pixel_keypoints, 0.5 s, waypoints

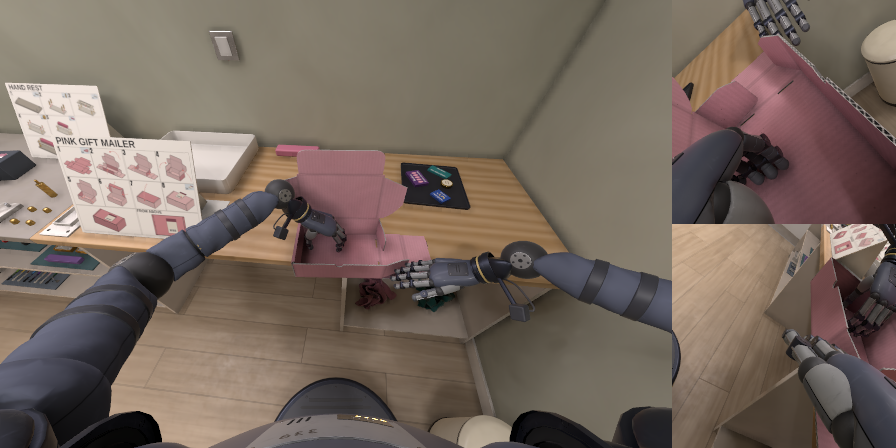R 250 185 585, -5 65 76, -97 -21 11, 30, tips 56 104 75, 27 143 97, 5 154 101, -17 145 97, -38 121 88. L -34 70 684, 0 65 76, -100 -4 4, 67, tips 16 -4 124, 21 -88 125, 4 -86 125, -12 -88 122, -27 -90 109. Base. Head 0 49. Camera 1375, 0 -66 -75

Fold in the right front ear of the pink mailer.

R585509560600548528577552547t499500500i500500500m499501500r499500500l498502497 L485500523475537518499538520t500497500i500501501m500499501r500500500l500499500 B500500500
